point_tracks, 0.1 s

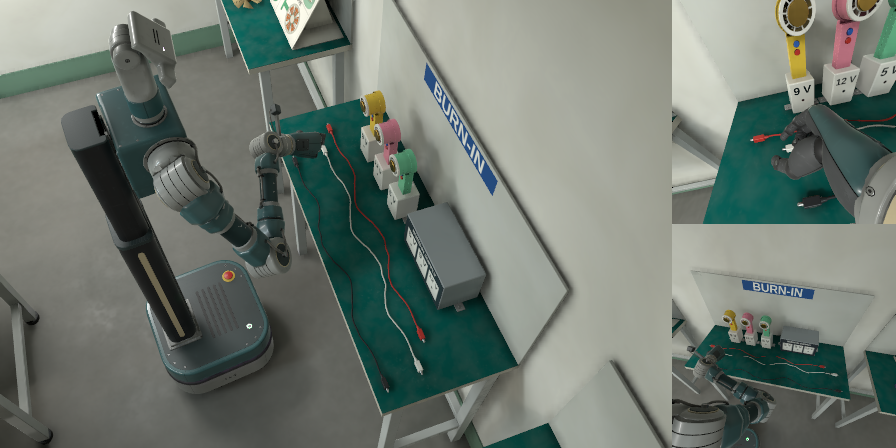R -71 -268 1977, 9 -24 97, 99 7 -8, 16, tips 15 25 125, 15 68 125, 6 44 74, -10 40 66, -21 39 60. Base. Camera 2396, 0 -54 -84
0: (306.3, 139.4, 1.861)
1: (305.8, 134.5, 1.978)
2: (317.5, 135.2, 1.976)
3: (0.015, 0.025, 0.125)
4: (0.015, 0.068, 0.125)
5: (0.006, 0.044, 0.074)
6: (-0.010, 0.040, 0.066)
7: (-0.021, 0.039, 0.060)
base: (0.000, 0.000, 0.000)

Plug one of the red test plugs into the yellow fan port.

0: (318.7, 131.4, 1.889)
1: (312.5, 127.3, 2.004)
2: (324.1, 126.5, 2.005)
4: (0.015, 0.068, 0.126)
